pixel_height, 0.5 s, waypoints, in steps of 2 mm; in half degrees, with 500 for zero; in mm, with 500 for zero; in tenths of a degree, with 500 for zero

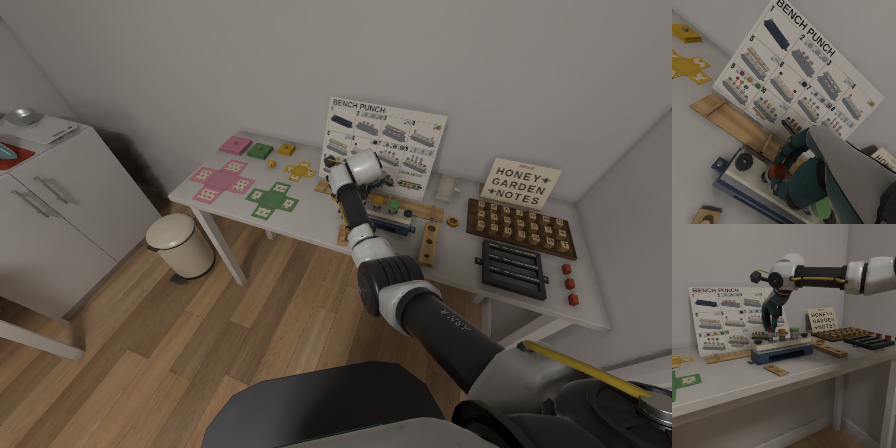R 95 598 626, 1 100 3, 34 -3 94, 17, tips 15 29 124, 24 61 125, 7 60 125, -10 43 56, -22 42 51. Base. Camera 1517, 0 77 64, 100 0 0

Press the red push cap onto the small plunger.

R364193456501500500486t502519494i498490497m499490496r500500500l501500500
